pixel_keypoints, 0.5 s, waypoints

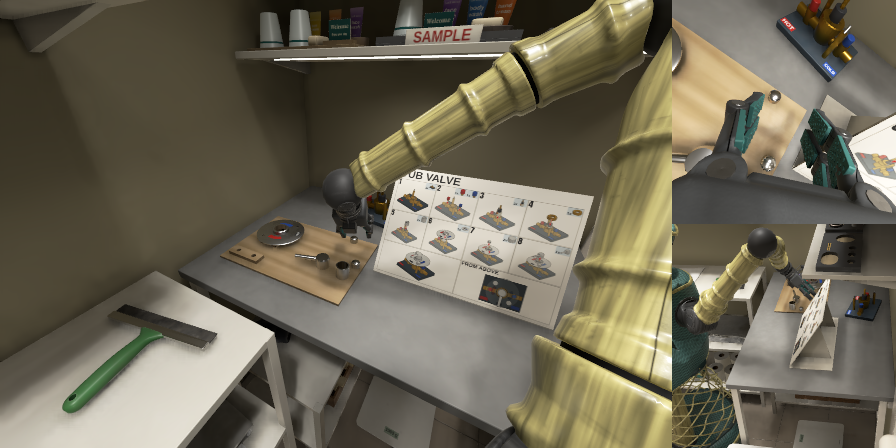R 58 12 739, 19 36 91, 98 1 -21, 60. Base. Head -30 31. Camera 495, 0 -86 -51

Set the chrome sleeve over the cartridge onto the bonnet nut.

R493543369491540402520548393 B500500500
